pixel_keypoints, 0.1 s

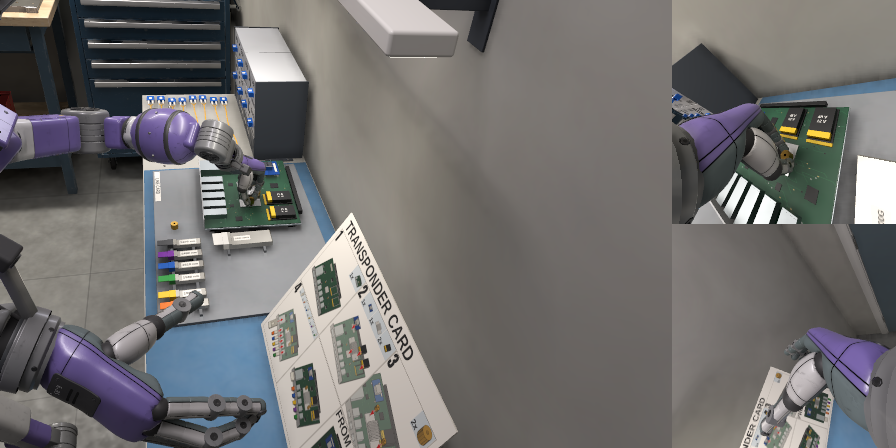R -105 118 484, 68 -12 72, 53 76 -37, 96, tips 15 -12 123, 21 106 124, 4 106 125, -13 107 122. L -204 -61 1281, -11 78 61, -52 48 -71, 2, tips 16 -35 123, 16 -60 125, 6 -44 74, -10 -40 65. Base. Camera 815, 11 -78 -61

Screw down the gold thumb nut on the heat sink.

R250764500 L415396500411462503417459497t508453468i512546464m500500497r500500498 B500500500
